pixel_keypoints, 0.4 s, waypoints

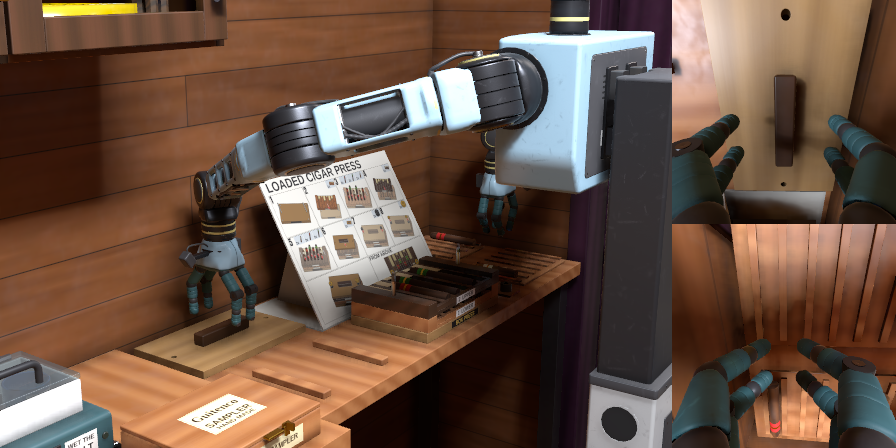R 379 6 2161, 6 95 30, -60 28 -75, 24, tips 19 -20 131, 19 20 131, -19 20 131, -19 -20 131. L -203 153 1645, 1 97 25, -80 -14 58, 85, tips 19 51 131, 19 -51 131, -19 -50 131, -19 51 131. Base. Camera 617, -1 -97 -25

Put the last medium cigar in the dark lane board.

R626428537632494538621502537i500500500m500499500r500501500 L382531500364618501408636499t500500500i500500500m500500500r500500500 B500500500
